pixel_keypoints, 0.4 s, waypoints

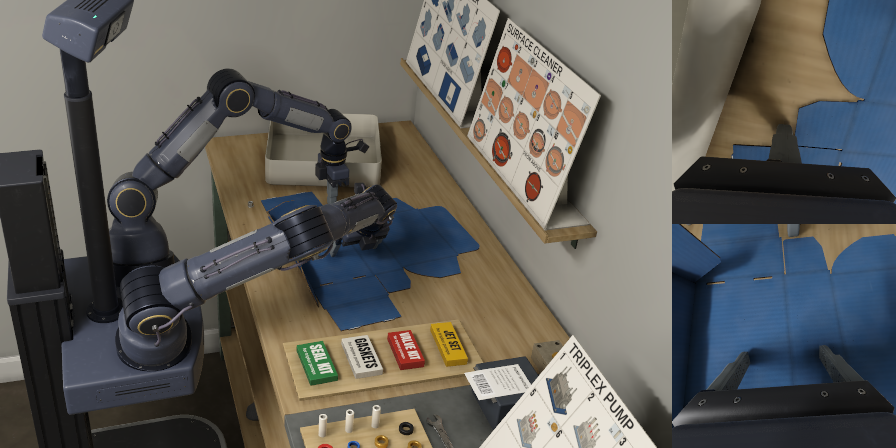R 44 58 2164, -22 46 86, 93 -17 33, 100. L -11 -64 2359, -4 84 55, 38 52 -77, 0. Base. Camera 2102, 4 -84 -54

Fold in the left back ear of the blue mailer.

R528505503492546502539532504 L499405495499467494496459496 B500500500
